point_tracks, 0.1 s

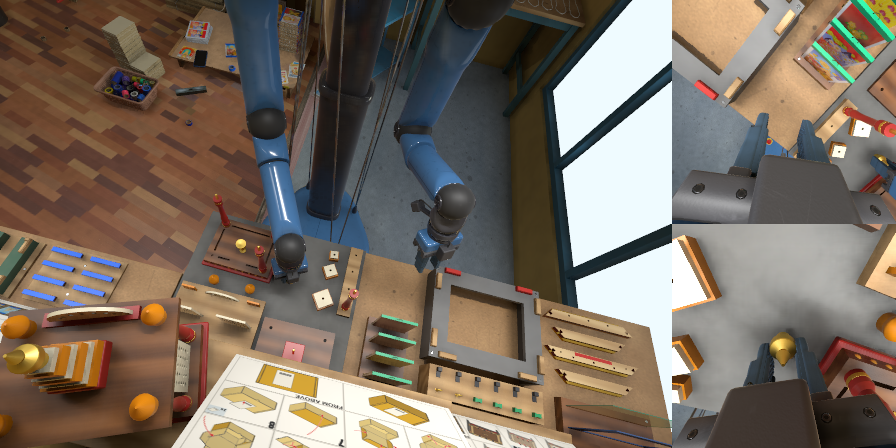R -141 159 1026, -13 45 89, -95 21 -24, 27. L 230 101 854, -5 65 76, -95 21 -24, 35. Base. Camera 1822, 13 -45 -89
0: (288.7, 261.7, 0.920)
1: (295.9, 273.5, 1.032)
2: (280.8, 277.2, 1.021)
10: (439.6, 232.8, 0.763)
11: (416.7, 265.5, 0.847)
12: (435.8, 260.3, 0.860)
base: (0.000, 0.000, 0.000)

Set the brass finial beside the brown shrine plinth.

0: (288.7, 262.3, 0.925)
1: (291.8, 275.1, 1.034)
2: (285.1, 276.8, 1.029)
10: (439.7, 232.6, 0.763)
11: (416.7, 265.3, 0.847)
12: (435.8, 260.1, 0.860)
